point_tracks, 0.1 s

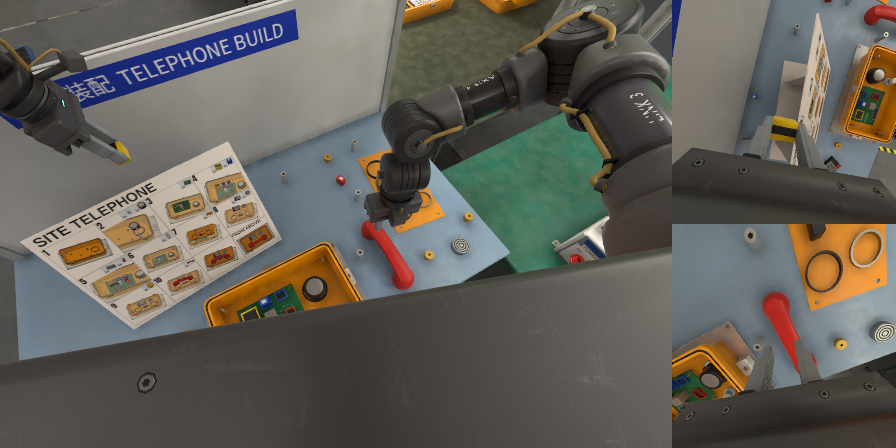R 119 0 701, -1 45 90, 97 -23 12, 30. L -414 -139 544, 23 30 93, 52 76 -38, 31. Base. Camera 1559, 0 -45 -89
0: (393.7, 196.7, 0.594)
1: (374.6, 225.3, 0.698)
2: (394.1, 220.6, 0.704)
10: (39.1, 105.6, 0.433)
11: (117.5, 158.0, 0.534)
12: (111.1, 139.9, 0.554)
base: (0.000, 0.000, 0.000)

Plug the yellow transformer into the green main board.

0: (393.9, 196.8, 0.594)
1: (374.8, 225.3, 0.698)
2: (394.2, 220.6, 0.704)
10: (74.3, 110.1, 0.423)
11: (143.2, 166.4, 0.521)
12: (145.2, 149.3, 0.538)
